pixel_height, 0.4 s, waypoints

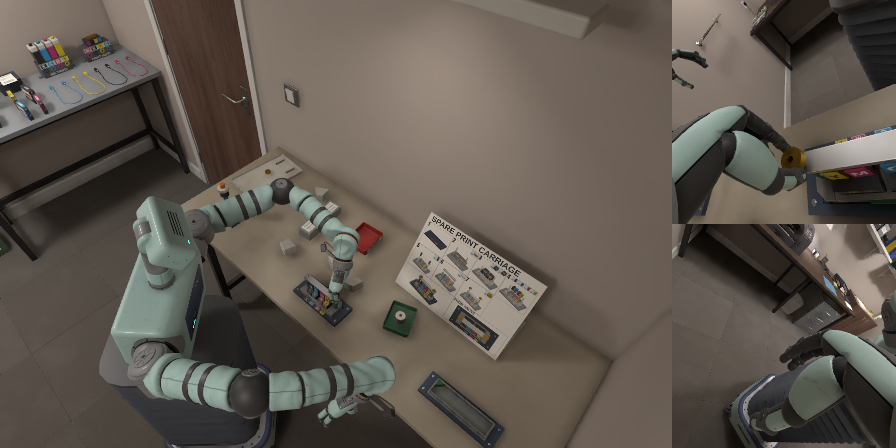R -4 1134 359, 0 100 1, -95 0 -31, 63, tips 13 2 105, 18 77 106, 3 77 105. L -18 1214 769, 0 100 0, 25 -1 97, 11, tips 13 -22 104, 13 -55 105, 6 -37 59. Base. Camera 1314, -1 74 67, 100 1 0

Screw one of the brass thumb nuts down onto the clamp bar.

R339417180500500500501t500499500i500500500m500500500 L334296099499604500489t500489497i502514496m500500497 B500500500
